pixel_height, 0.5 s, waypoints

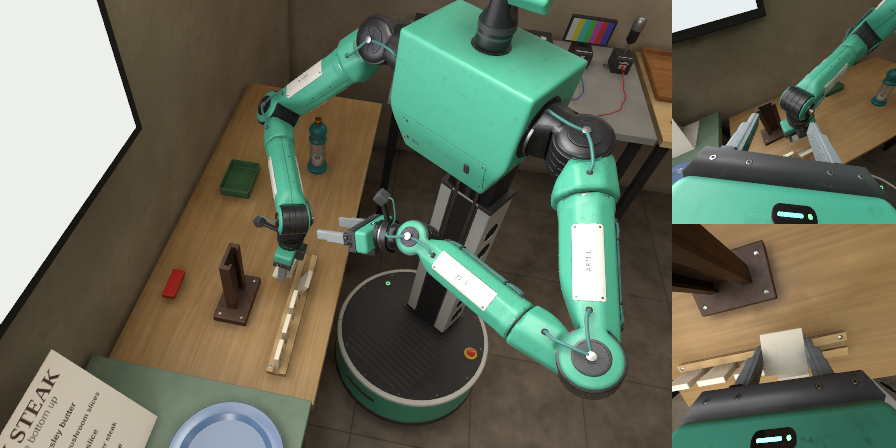R -85 1191 837, -12 99 0, 25 3 97, 57. L 36 903 746, -79 41 45, 59 33 73, 72. Base. Camera 1281, 3 77 64, 100 -5 0

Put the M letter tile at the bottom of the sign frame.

R288243230453517456487 L333227378 B500500500
